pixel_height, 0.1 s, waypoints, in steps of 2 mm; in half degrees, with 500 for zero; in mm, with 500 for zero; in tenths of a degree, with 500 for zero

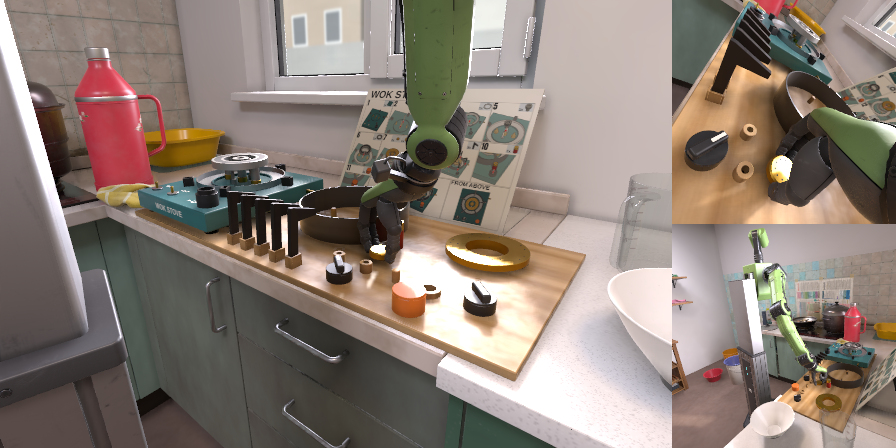R 67 265 587, 1 100 0, -44 0 90, 34, tips 15 21 124, 24 70 126, 6 71 126, -10 41 59. Base. Camera 1097, -1 35 94, 100 2 0

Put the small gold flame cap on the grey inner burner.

R379236426500498500486t501512498i499494499m500494498r500502497
